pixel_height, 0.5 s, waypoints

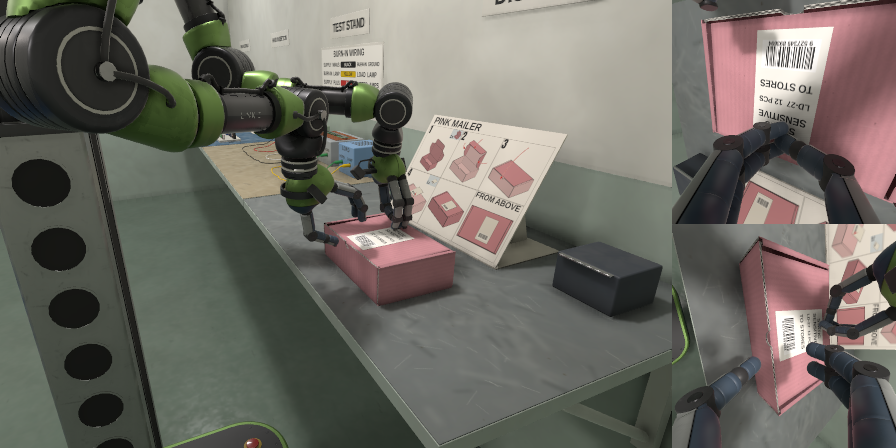R 12 283 748, 54 76 37, 69 -65 31, 49, tips 0 -34 145, 12 32 147, -12 32 147. L 123 310 833, 17 91 -37, -37 41 83, 0, tips 0 -1 141, 12 -4 145, -12 -3 145. Base. Camera 403, -1 35 94, 100 2 0

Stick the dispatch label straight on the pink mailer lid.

R339222160495508489511t500495500i500506500m500506500 L403230086500500500501t500489494i500511494m500511494 B500500500
